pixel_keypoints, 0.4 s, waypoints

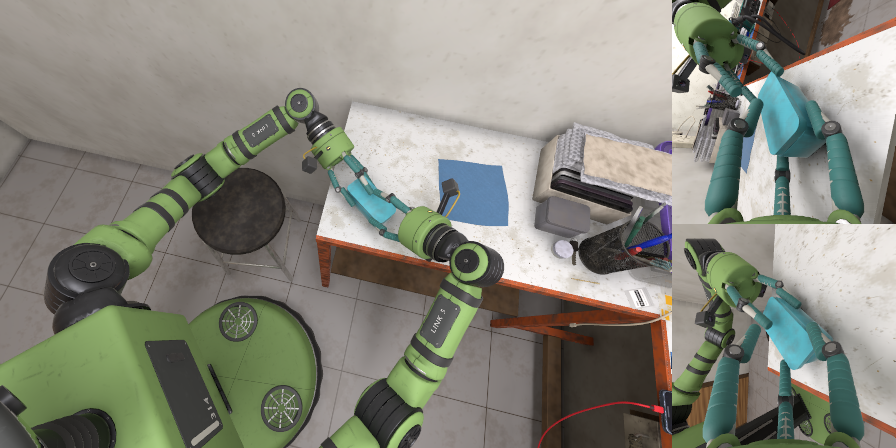R 98 -36 661, -53 -43 73, 84 -16 51, 60. L 62 -69 702, 59 81 7, -79 54 30, 57. Camera 679, 2 -33 -94

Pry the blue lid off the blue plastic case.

R589504474533472488561466481 L496387507515466511539442516
